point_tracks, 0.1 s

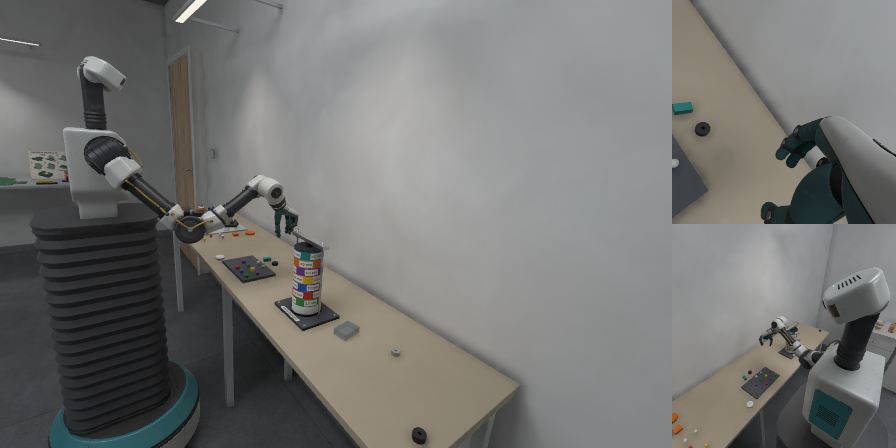R -218 35 1345, -7 96 27, 47 -20 86, 46, tips 15 16 124, 24 78 125, 6 77 125, -10 40 66, -21 39 59. Base. Camera 609, 7 -96 -26
0: (283.6, 203.4, 1.313)
1: (277.7, 233.3, 1.317)
2: (287.5, 229.7, 1.373)
3: (0.015, 0.016, 0.124)
4: (0.024, 0.078, 0.125)
5: (0.006, 0.077, 0.125)
6: (-0.010, 0.040, 0.066)
7: (-0.021, 0.039, 0.059)
base: (0.000, 0.000, 0.000)

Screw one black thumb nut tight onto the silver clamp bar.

0: (280.9, 209.1, 1.364)
1: (275.7, 238.0, 1.366)
2: (284.2, 234.3, 1.424)
6: (-0.010, 0.040, 0.065)
7: (-0.022, 0.039, 0.058)
base: (0.000, 0.000, -0.001)
